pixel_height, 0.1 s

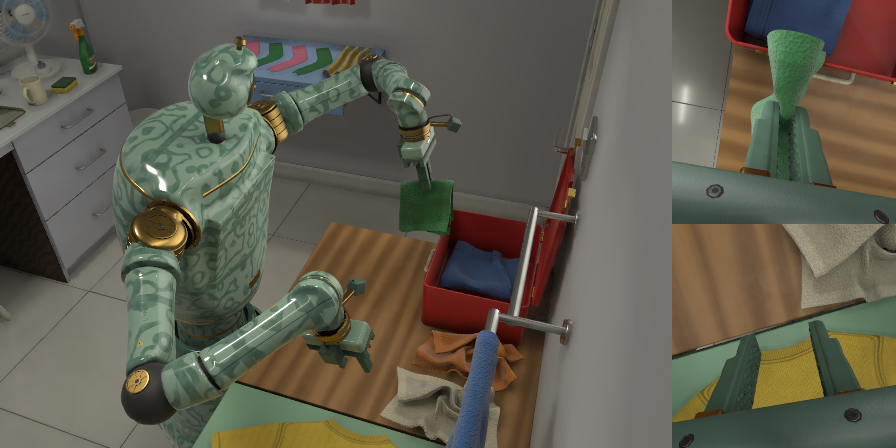R -1 874 715, 28 95 16, 90 -20 -39, 39. L 179 787 1160, 22 97 -10, -36 -2 -93, 9. Base. Camera 1026, -2 61 79, 100 4 0

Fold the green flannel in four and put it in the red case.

R353362151500500500500 L418177227502500500495 B500500500
